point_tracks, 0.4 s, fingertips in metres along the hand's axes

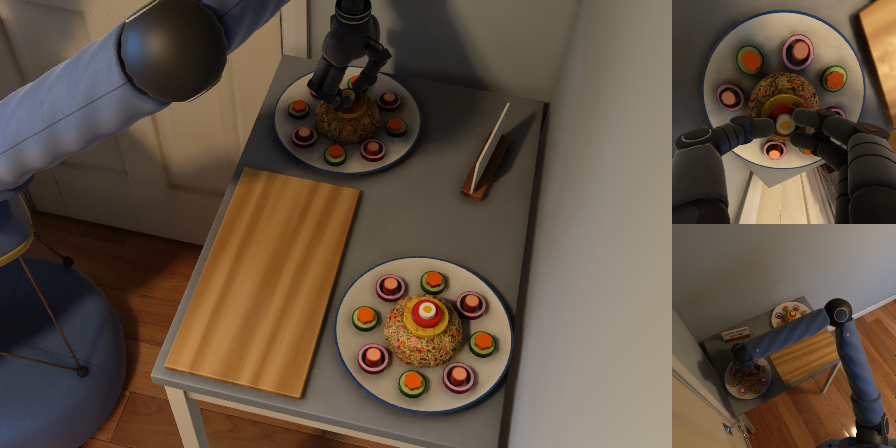R 23 -235 1552, -3 60 80, -76 51 -40, 19, tips 0 -23 158, 15 19 160, -15 18 160. Base. Camera 1181, 2 -60 -80
0: (350.5, 43.4, 1.456)
1: (355.8, 89.2, 1.560)
2: (339.8, 98.7, 1.544)
3 thumb: (0.000, -0.023, 0.158)
4 index: (0.015, 0.019, 0.160)
5 middle: (-0.015, 0.018, 0.160)
base: (0.000, 0.000, 0.000)

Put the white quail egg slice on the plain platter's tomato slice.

0: (344.1, 40.2, 1.414)
1: (355.8, 84.2, 1.523)
2: (327.6, 100.7, 1.497)
3 thumb: (0.000, -0.035, 0.159)
4 index: (0.015, 0.033, 0.160)
5 middle: (-0.015, 0.033, 0.161)
